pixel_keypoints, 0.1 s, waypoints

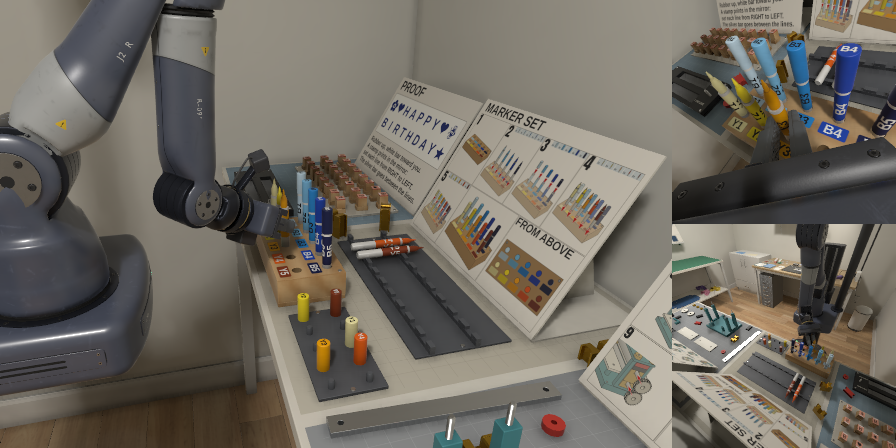R -91 1 861, 47 16 87, 84 23 -49, 14. Base. Camera 441, 2 -91 -41

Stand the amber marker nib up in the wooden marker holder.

R402490506442506501451511509 B500501500
